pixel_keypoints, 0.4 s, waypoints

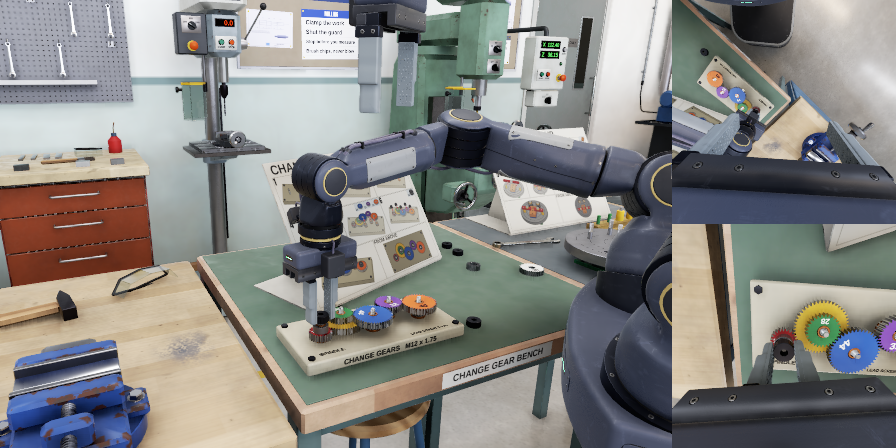R -25 144 837, -1 96 29, 82 -16 56, 24. L 60 -142 585, -1 96 29, -42 26 -87, 110. Base. Camera 449, 1 -96 -29

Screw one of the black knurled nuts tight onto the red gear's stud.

R484528499478630517490633481 L556143499 B500500500
